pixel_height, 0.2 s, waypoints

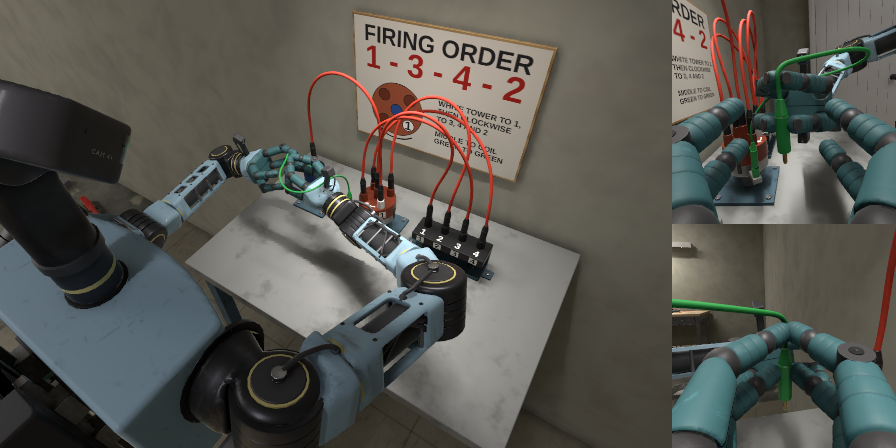R -142 595 758, -67 -22 71, 73 0 68, 0, tips 18 -1 131, 19 8 132, -19 11 130, -19 -10 129. L -159 616 772, 82 -25 -52, -52 8 -85, 59, tips 19 38 131, 19 -37 131, -19 -37 131, -19 38 131. Base. Camera 799, -5 72 69, 100 7 0

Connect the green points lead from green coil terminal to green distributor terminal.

R293163206500511500500t500524483i500463473m500468479r500530480 L269164182501484507501t500499500i500500500m500500500r500500501
